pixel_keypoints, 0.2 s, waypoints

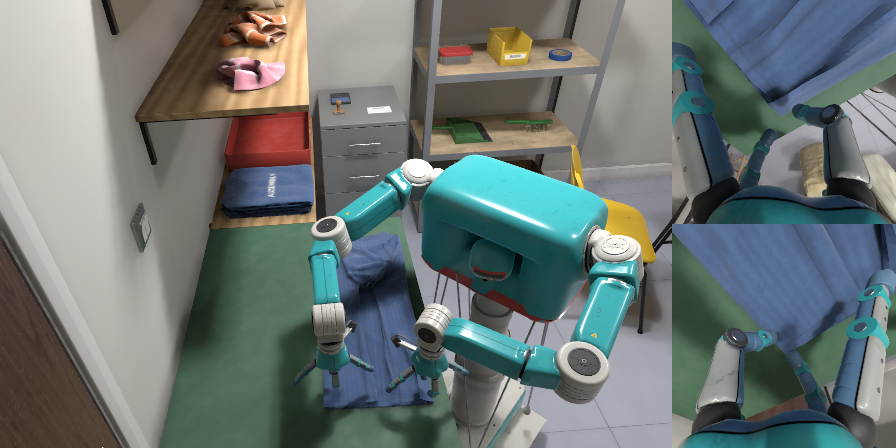R -6 377 1232, 5 79 61, 18 59 -78, 19, tips 0 -19 121, 94 0 110, 0 13 120, -94 0 110. L 220 385 1212, 5 79 61, -21 -59 78, 30, tips 0 21 123, 96 0 108, 0 -22 123, -96 0 109. Base. Camera 1112, -4 -79 -61

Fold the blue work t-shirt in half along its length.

R493693497493727500498752493t500498502i502500498m500509503r499500499 L589688513582725509589746515t500500500m500500500r500500500 B500500500
